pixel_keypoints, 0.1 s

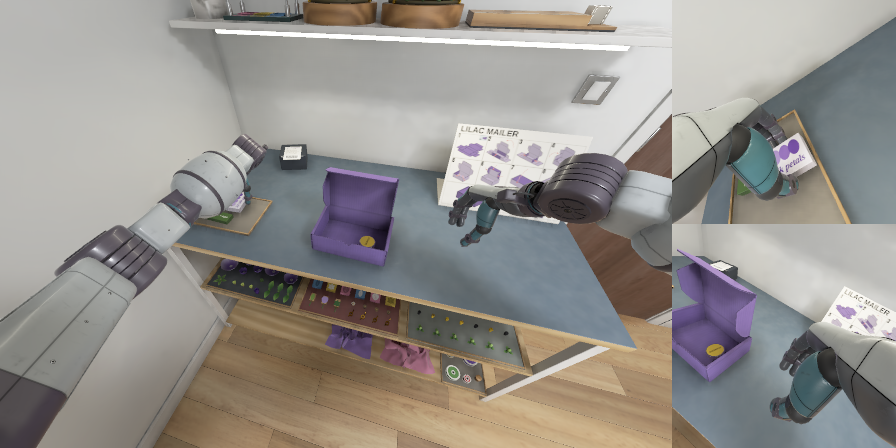R 316 13 607, -20 69 70, 3 -71 71, 50, tips 21 23 153, 30 93 155, 6 93 155. L -377 -96 932, 0 71 71, 98 16 -16, 52, tips 22 -21 153, 30 -93 154, 6 -93 155. Base. Head 0 45. Camera 1446, 0 -71 -71

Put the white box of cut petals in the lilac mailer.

R655451499629524494619491503t500500500m500499500 L388407464405450469393447467t501483498i500509499m500508498 B500500500 E499500
